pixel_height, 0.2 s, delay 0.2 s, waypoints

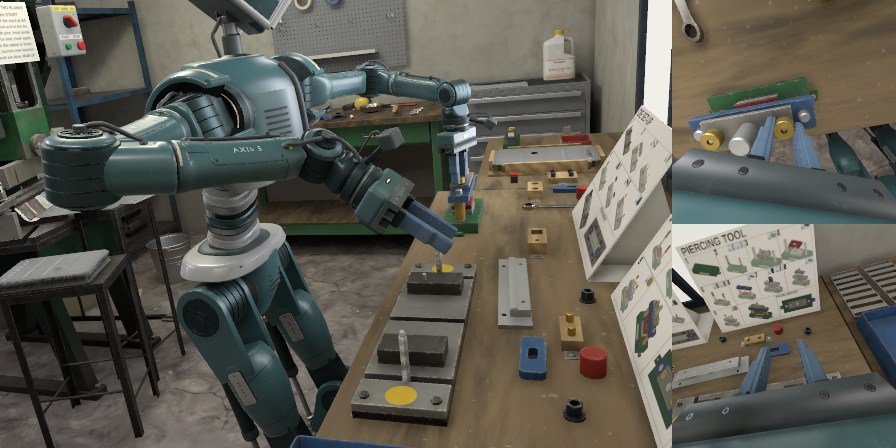R 117 279 753, 77 59 -23, -29 1 -96, 38. L 267 373 1420, 1 100 -1, -66 0 -75, 25. Base. Camera 502, -4 31 95, 99 12 0

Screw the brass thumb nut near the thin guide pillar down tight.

R444236223500500500499 L458177129500500500509 B500500500
